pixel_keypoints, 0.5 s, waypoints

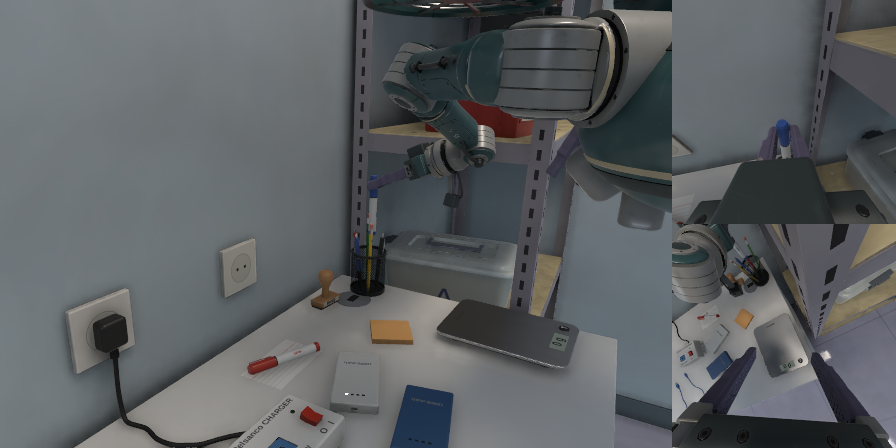R 407 -85 830, -42 82 39, 83 17 52, 80. L 86 -84 993, -73 24 64, 61 -21 76, 18. Camera 434, 2 -96 -28

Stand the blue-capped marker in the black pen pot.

L585467519542486513536489527
